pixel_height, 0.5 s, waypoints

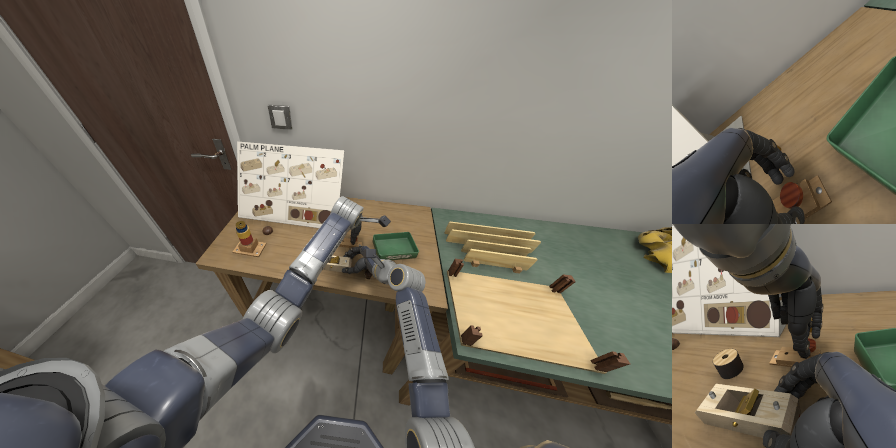R 35 605 448, -71 69 14, 18 -1 98, 32, tips 16 25 124, 24 72 125, 6 72 125, -10 43 56, -22 41 51. L 65 582 553, 0 100 1, -19 1 -98, 31, tips 15 -24 124, 24 -70 125, 6 -71 125, -10 -40 66, -21 -39 59. Base. Head 6 43. Camera 626, 0 68 73, 100 0 0

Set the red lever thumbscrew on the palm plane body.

R346264019500499499485t503532487i498482495m499484494r501499500l501500501 L353237039501500500490t500496500i500508500m500506500r500500500l500501499 B500500500 E500500
